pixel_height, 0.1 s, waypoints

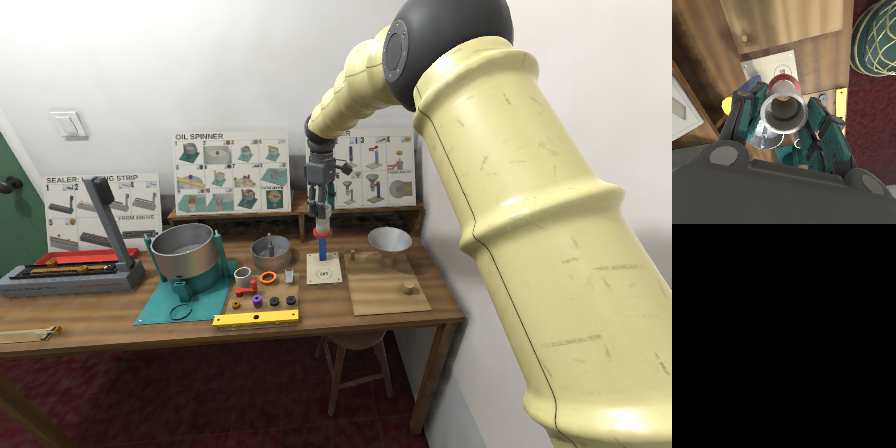R -42 402 745, -2 100 -2, -40 -2 -92, 51. Camera 665, 0 52 85, 100 0 0

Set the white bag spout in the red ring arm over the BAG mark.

R321216234503500497490
